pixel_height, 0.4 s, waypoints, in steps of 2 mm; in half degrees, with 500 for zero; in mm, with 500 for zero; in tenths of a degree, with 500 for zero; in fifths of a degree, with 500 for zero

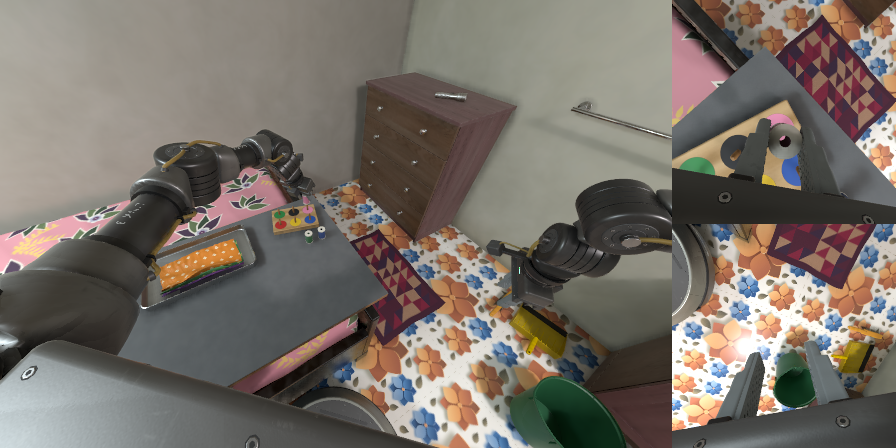R 401 503 244, 5 99 11, 40 -12 91, 40. L -117 563 677, 19 91 38, 90 0 -44, 26. Base. Head 12 47. Camera 1401, 0 73 68, 100 0 0

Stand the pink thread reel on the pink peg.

R503292449 L305200405500500500497 B500500500
